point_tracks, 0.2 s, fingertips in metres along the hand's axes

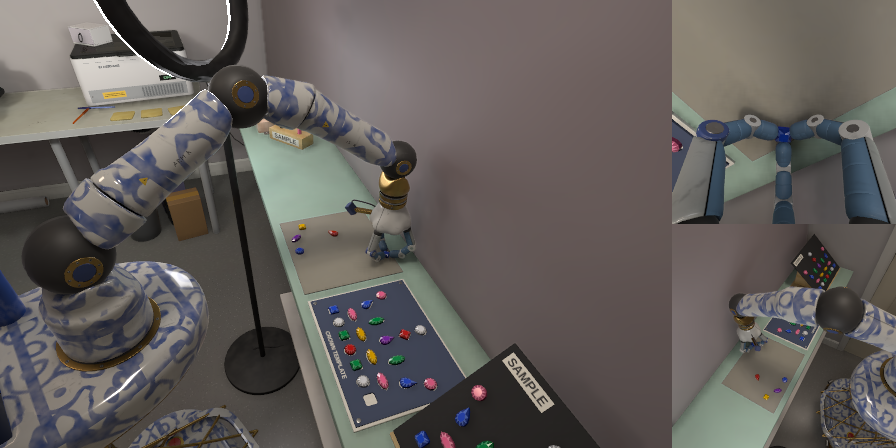R 118 73 936, -2 80 60, 72 -40 56, 16, tips 0 -16 132, 14 8 132, -14 7 132. Base. Camera 1467, 1 -80 -60
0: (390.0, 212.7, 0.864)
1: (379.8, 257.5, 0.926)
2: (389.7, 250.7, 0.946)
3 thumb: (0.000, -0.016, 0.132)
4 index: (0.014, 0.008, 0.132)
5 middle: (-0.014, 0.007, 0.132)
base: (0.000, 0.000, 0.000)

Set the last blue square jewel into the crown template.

0: (390.1, 212.5, 0.864)
1: (381.9, 255.9, 0.930)
2: (387.7, 251.9, 0.941)
3 thumb: (0.000, -0.013, 0.131)
4 index: (0.010, 0.005, 0.130)
5 middle: (-0.010, 0.006, 0.130)
